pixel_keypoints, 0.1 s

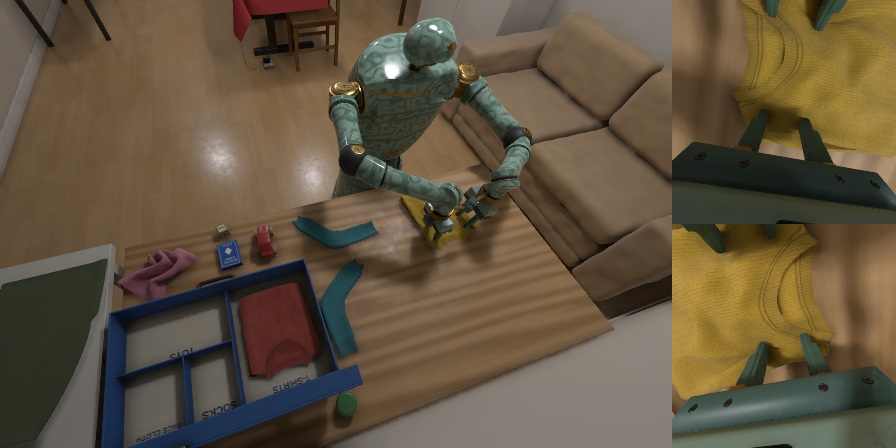R 339 24 1065, 9 49 87, 31 81 -49, 45. L 459 -18 1096, -29 57 77, -31 -82 49, 45. Base. Camera 1677, 4 -54 -84

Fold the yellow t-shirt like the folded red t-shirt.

R602483502590496504600523500 L646461502620481502629503503 B500500500
